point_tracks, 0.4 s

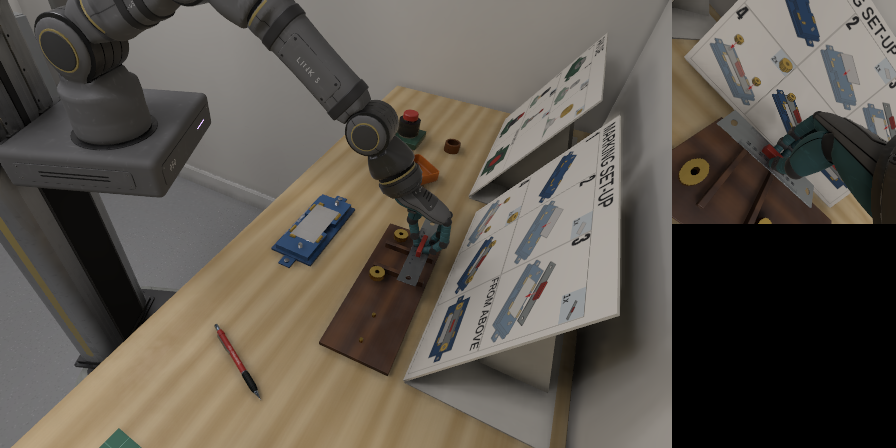R 145 32 671, -3 74 67, 89 32 -31, 4, tips 13 29 104, 17 46 105, 3 47 105. Camera 539, 4 -74 -67
0: (437.5, 183.2, 0.591)
1: (416.0, 239.7, 0.675)
2: (430.1, 244.6, 0.667)
3: (0.013, 0.029, 0.104)
4: (0.017, 0.046, 0.105)
5: (0.003, 0.047, 0.105)

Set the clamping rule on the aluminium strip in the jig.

0: (418.4, 174.5, 0.598)
1: (403.7, 233.1, 0.680)
2: (415.2, 236.7, 0.673)
3: (0.014, 0.038, 0.102)
4: (0.017, 0.040, 0.103)
5: (0.003, 0.045, 0.104)
